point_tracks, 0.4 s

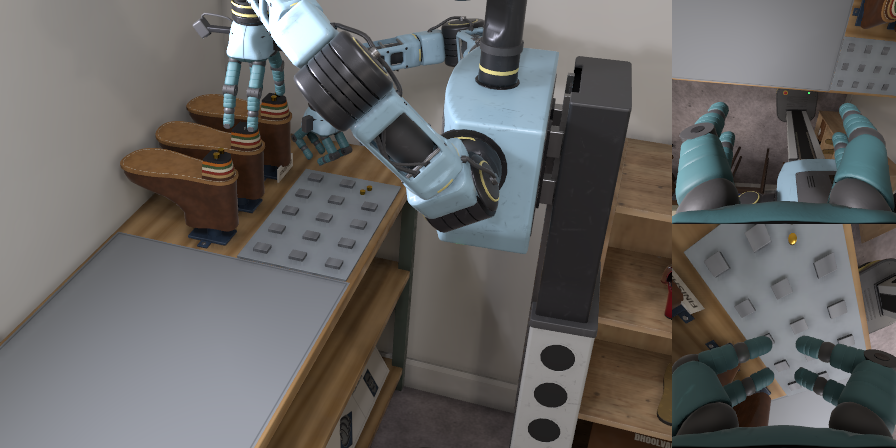R -32 -134 2010, -3 84 54, 71 40 -59, 20, tips 19 -18 109, 19 18 109, -19 18 109, -19 -18 109. L -123 -185 1414, -2 84 53, 26 -51 82, 112, tips 19 66 131, 19 -66 131, -19 -66 131, -19 66 131. Base. Camera 1088, 2 -84 -54
0: (321.2, 111.3, 1.946)
1: (313.8, 158.2, 2.022)
2: (326.5, 164.6, 1.999)
3: (0.019, -0.018, 0.109)
4: (0.019, 0.018, 0.109)
5: (-0.019, 0.018, 0.109)
6: (-0.019, -0.018, 0.109)
10: (251.8, 26.8, 1.350)
11: (268.1, 85.2, 1.468)
12: (239.5, 120.1, 1.360)
13: (0.019, 0.066, 0.131)
14: (0.019, -0.066, 0.131)
15: (-0.019, -0.066, 0.131)
16: (-0.019, 0.066, 0.131)
base: (0.000, 0.000, 0.000)

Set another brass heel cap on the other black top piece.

0: (357.1, 128.0, 2.027)
1: (348.8, 172.6, 2.103)
2: (361.9, 178.7, 2.081)
10: (251.9, 26.8, 1.350)
11: (268.1, 85.1, 1.468)
12: (239.5, 120.1, 1.360)
